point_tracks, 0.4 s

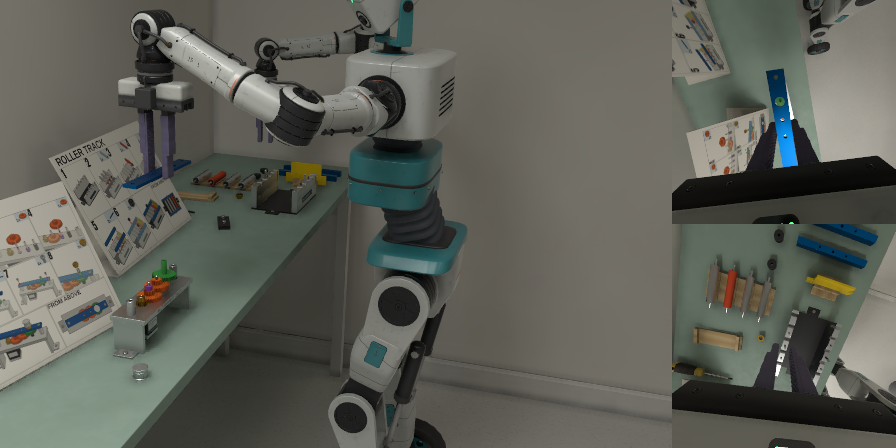R -209 -255 2297, -4 94 33, 99 7 -8, 20. L -331 -101 1446, -4 94 33, 95 14 -29, 27. Base. Camera 719, 4 -94 -33
0: (265.0, 96.6, 2.257)
1: (257.8, 136.5, 2.299)
2: (271.1, 137.4, 2.295)
10: (155.4, 105.3, 1.407)
11: (169.0, 170.6, 1.440)
12: (146.7, 167.6, 1.453)
base: (0.000, 0.000, 0.000)

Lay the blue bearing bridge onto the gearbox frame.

0: (265.3, 96.5, 2.259)
1: (258.0, 136.4, 2.300)
2: (271.3, 137.3, 2.297)
10: (155.2, 104.4, 1.408)
11: (166.5, 169.5, 1.442)
12: (148.9, 167.1, 1.453)
base: (0.017, 0.000, 0.008)
